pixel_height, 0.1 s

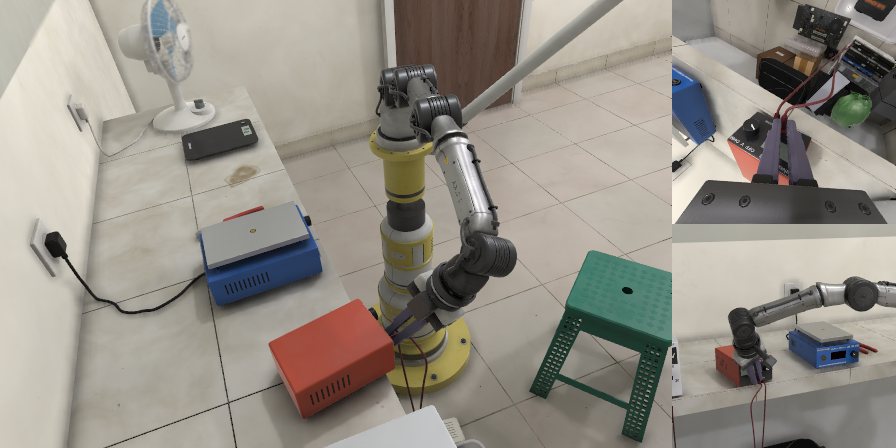R 15 667 514, -55 82 14, 45 43 -78, 8. Camera 701, -8 63 77, 99 12 0

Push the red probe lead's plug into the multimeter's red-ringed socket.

R391335033500500500492
